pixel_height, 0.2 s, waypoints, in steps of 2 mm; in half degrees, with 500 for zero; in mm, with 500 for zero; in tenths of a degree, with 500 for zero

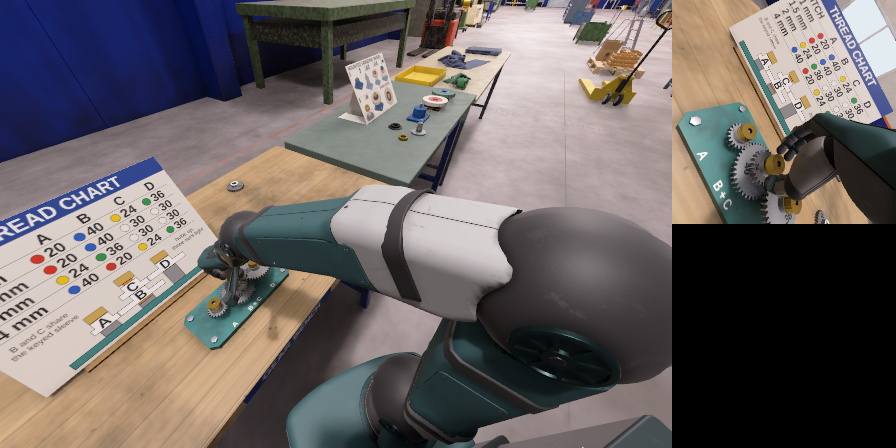R -237 482 323, 6 98 21, -96 0 30, 34, tips 15 22 124, 21 72 126, 4 71 125. Base. Camera 1446, 0 70 72, 100 0 0

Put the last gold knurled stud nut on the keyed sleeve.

R232276482519477496501t500500500i500500500m500500500 B500500500
